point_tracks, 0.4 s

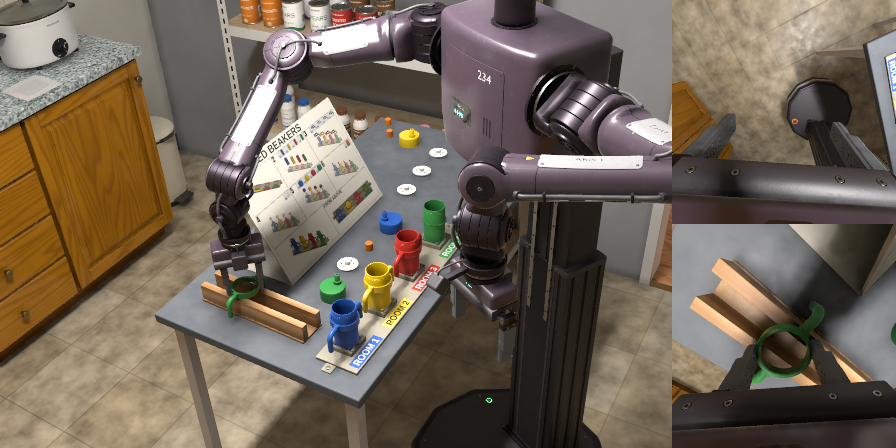R -203 136 1769, 8 81 58, 98 -18 11, 61. L 230 170 1261, 8 81 58, -46 -48 74, 110. Base. Camera 1183, -8 -81 -58
0: (235.3, 241.2, 1.700)
1: (225.7, 287.6, 1.765)
2: (261.5, 280.8, 1.774)
10: (482.0, 271.6, 1.191)
11: (456.4, 307.4, 1.309)
12: (505.6, 355.4, 1.212)
base: (0.000, 0.000, 0.000)

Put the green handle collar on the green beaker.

0: (231.0, 205.6, 1.650)
1: (222.5, 254.5, 1.715)
2: (256.7, 248.1, 1.724)
10: (482.1, 271.5, 1.191)
11: (456.6, 307.2, 1.309)
12: (505.7, 355.2, 1.212)
